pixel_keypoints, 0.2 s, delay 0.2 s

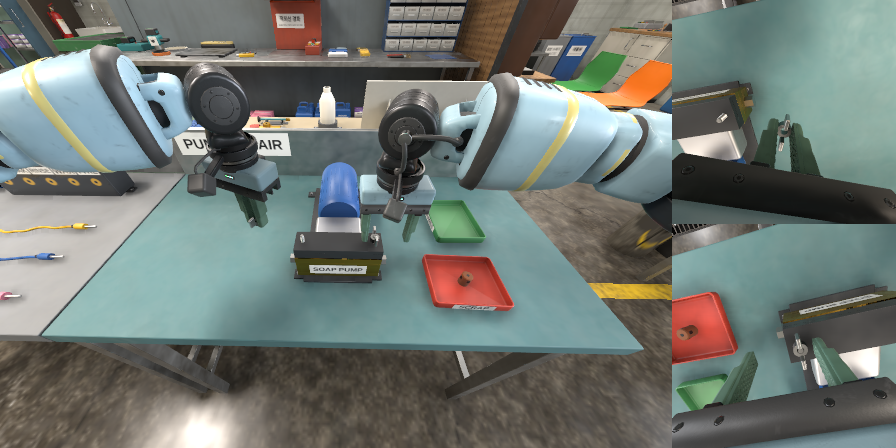R 97 20 435, 1 71 70, -100 -1 2, 69. L -153 -12 432, -1 71 70, -91 -29 29, 16. Base. Head 0 45. Camera 438, 0 -71 -71

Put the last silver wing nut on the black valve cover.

R559437500571514500525514500 L433403455441491454451492474
